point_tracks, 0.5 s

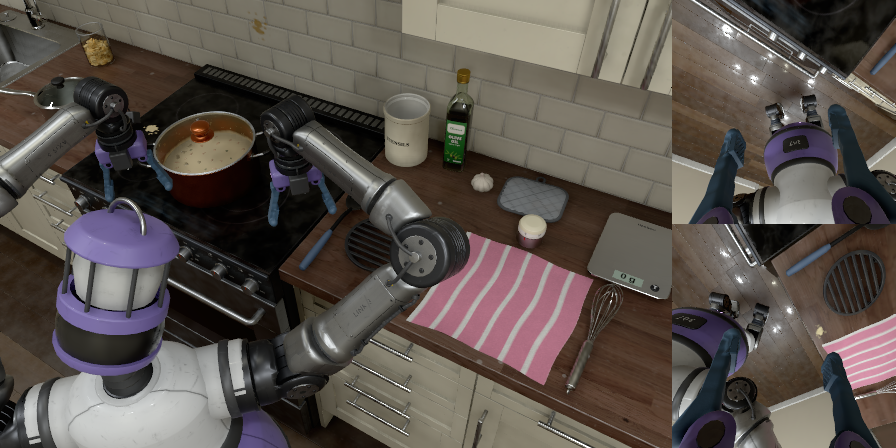R -65 -24 1112, 7 69 72, 97 -20 10, 98. L -394 -71 1167, 7 69 72, 97 -21 10, 100. Camera 1056, -7 -69 -72
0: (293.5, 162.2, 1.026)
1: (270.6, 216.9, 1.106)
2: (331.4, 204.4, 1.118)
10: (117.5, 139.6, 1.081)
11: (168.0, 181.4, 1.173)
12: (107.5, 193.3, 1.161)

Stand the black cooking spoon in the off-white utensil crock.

0: (307.2, 159.1, 1.101)
1: (289.4, 206.3, 1.189)
2: (337.5, 203.0, 1.186)
10: (117.5, 139.6, 1.081)
11: (167.9, 181.4, 1.173)
12: (107.5, 193.4, 1.161)
